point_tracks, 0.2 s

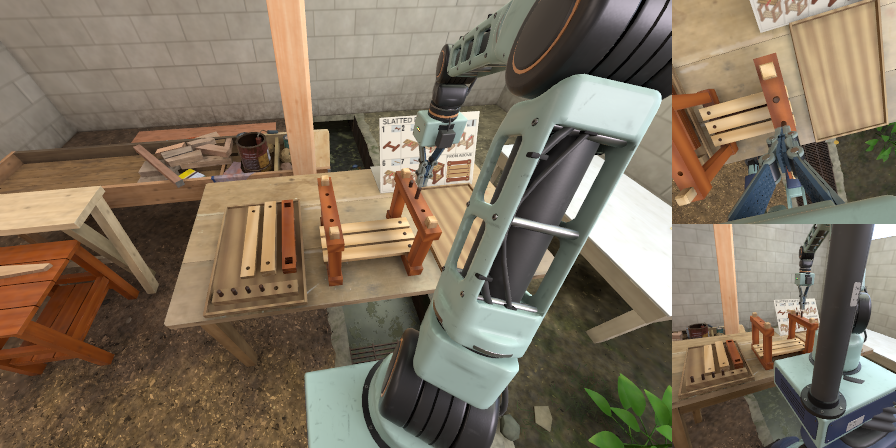R 238 -123 698, 1 66 75, 99 -11 9, 0. Base. Camera 1458, 0 -66 -75
0: (433.6, 139.0, 0.608)
1: (417.8, 178.9, 0.697)
2: (424.8, 178.2, 0.699)
base: (0.000, 0.000, 0.000)

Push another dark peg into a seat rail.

0: (432.8, 141.3, 0.612)
1: (417.3, 180.6, 0.701)
2: (424.2, 179.9, 0.703)
